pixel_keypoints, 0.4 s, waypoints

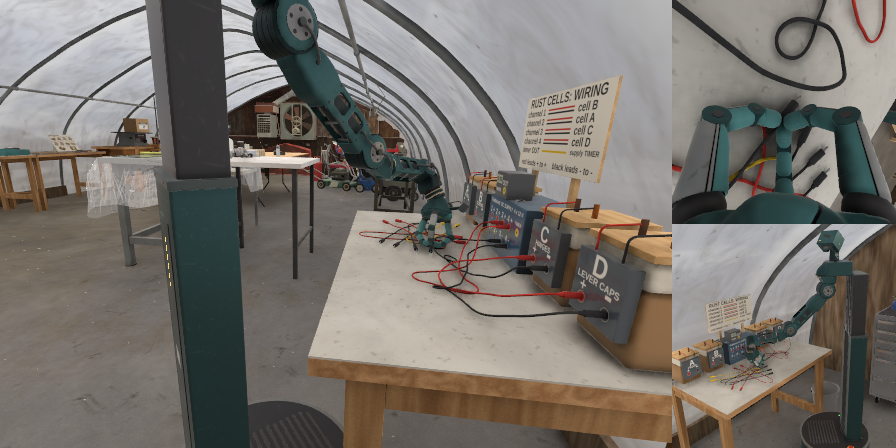R 286 69 1013, -23 94 -26, -96 -27 -11, 5, tips 0 -13 136, 8 4 134, -9 5 136. Base. Camera 327, 2 -97 -25

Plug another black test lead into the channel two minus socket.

R600464501597517490591515491t500505497i496498498m506496495 B500500500
